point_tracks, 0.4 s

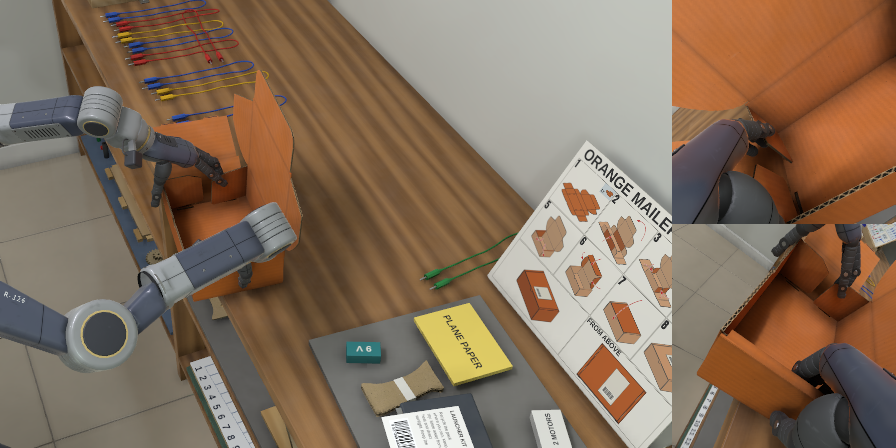R -161 98 1552, -4 75 65, -32 -63 71, 4, tips 16 43 121, 21 61 124, 5 62 124, -12 63 121, -28 63 110. L -284 -57 1680, 2 74 67, -93 27 -27, 96, tips 15 8 124, 20 -123 115, 5 -118 121, -12 -114 118, -28 -112 97. Base. Camera 1925, 4 -76 -65
0: (240.2, 227.3, 1.474)
1: (243.6, 284.2, 1.544)
2: (240.2, 274.9, 1.561)
3: (0.016, 0.043, 0.121)
4: (0.021, 0.061, 0.124)
5: (0.005, 0.062, 0.124)
6: (-0.012, 0.063, 0.121)
7: (-0.028, 0.063, 0.110)
10: (174.0, 141.1, 1.599)
11: (152.7, 200.7, 1.665)
12: (213.0, 184.7, 1.696)
13: (0.015, 0.008, 0.124)
14: (0.020, -0.123, 0.115)
15: (0.005, -0.118, 0.121)
16: (-0.012, -0.114, 0.118)
17: (-0.028, -0.112, 0.097)
base: (0.000, 0.000, 0.000)

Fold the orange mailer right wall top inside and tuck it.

0: (240.2, 227.1, 1.474)
1: (243.5, 283.4, 1.545)
2: (240.6, 275.5, 1.559)
3: (0.020, 0.069, 0.107)
4: (0.020, 0.044, 0.117)
5: (0.005, 0.053, 0.120)
6: (-0.012, 0.059, 0.120)
7: (-0.028, 0.060, 0.109)
10: (168.0, 123.3, 1.571)
11: (146.8, 184.0, 1.638)
12: (208.7, 169.1, 1.665)
13: (0.015, 0.007, 0.125)
14: (0.016, -0.123, 0.115)
15: (0.009, -0.116, 0.121)
